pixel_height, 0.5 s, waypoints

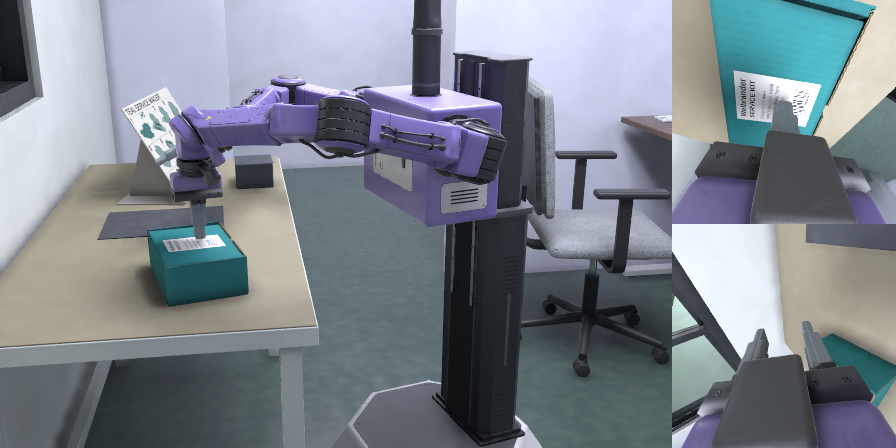R -385 411 1666, -82 47 -32, 44 88 17, 50. L -284 484 1456, 0 100 0, 93 0 36, 0. Base. Camera 585, 0 31 95, 100 2 0

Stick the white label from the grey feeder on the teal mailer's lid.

R167170175500500500500 L211237085500500500500 B500500500
